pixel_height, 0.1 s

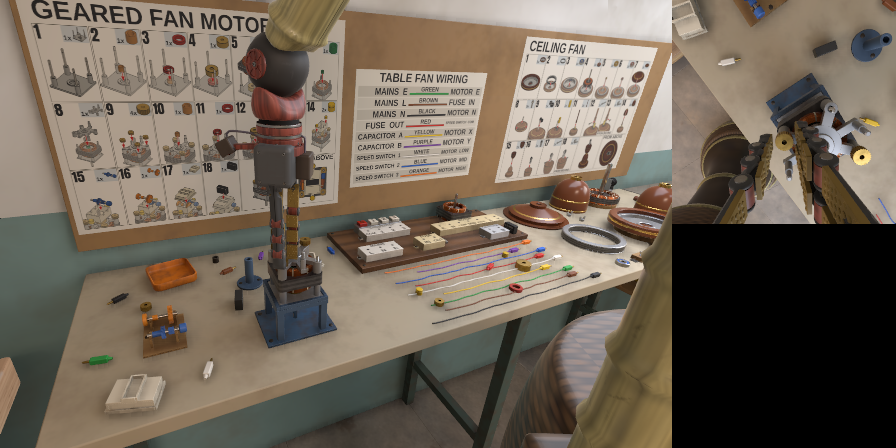R -76 286 527, 0 100 0, 11 0 99, 24. Camera 459, 2 41 91, 100 -4 0

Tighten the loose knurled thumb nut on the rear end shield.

R281249176500447500500
